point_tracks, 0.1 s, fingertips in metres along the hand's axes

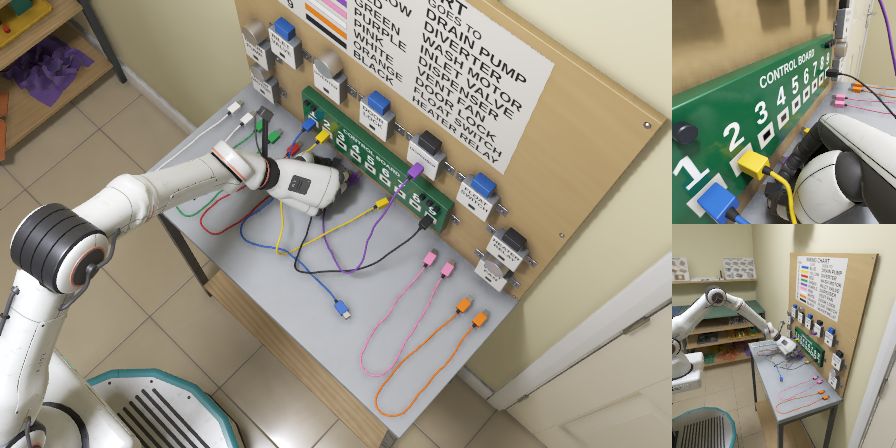R -5 -123 1511, 29 -23 93, 88 45 -16, 3, tips 22 48 177, 23 82 179, 9 63 96, -14 57 85, -30 57 77. Base. Camera 1368, -1 -38 -92
0: (315.4, 175.3, 1.399)
1: (328.1, 163.9, 1.512)
2: (337.3, 168.5, 1.509)
3 thumb: (0.022, 0.048, 0.177)
4 index: (0.023, 0.082, 0.179)
5 middle: (0.009, 0.063, 0.096)
6 ring: (-0.014, 0.057, 0.085)
7 little: (-0.030, 0.057, 0.077)
base: (0.000, 0.000, 0.000)

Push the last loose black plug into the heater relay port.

0: (315.3, 175.4, 1.400)
1: (328.4, 164.3, 1.513)
2: (336.7, 168.4, 1.510)
3 thumb: (0.023, 0.064, 0.172)
4 index: (0.025, 0.065, 0.173)
5 middle: (0.009, 0.063, 0.092)
6 ring: (-0.014, 0.058, 0.081)
7 little: (-0.030, 0.058, 0.074)
